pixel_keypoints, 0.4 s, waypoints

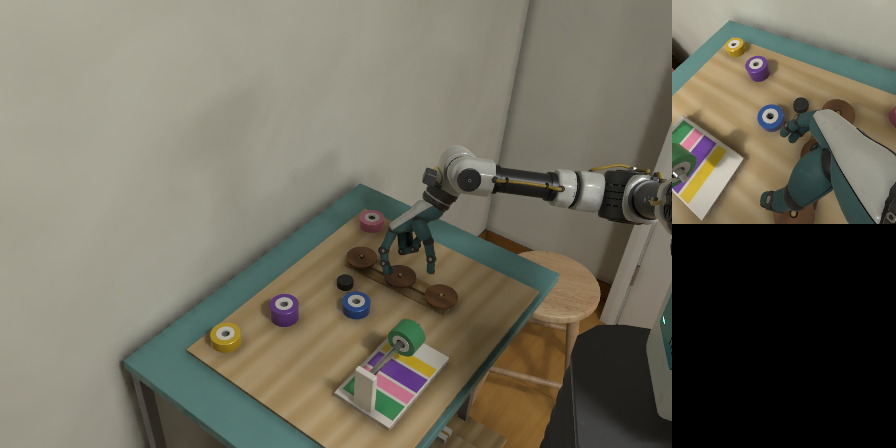R 145 87 1367, 3 100 -4, -86 4 50, 76, tips 15 1 124, 24 92 125, 6 92 125, -10 41 66, -22 39 60. Base. Camera 1021, 2 -78 -62

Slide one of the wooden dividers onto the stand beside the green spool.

R567469485591544548542548512t500500500i500500500m500500500r500500499l500500500 B500500500
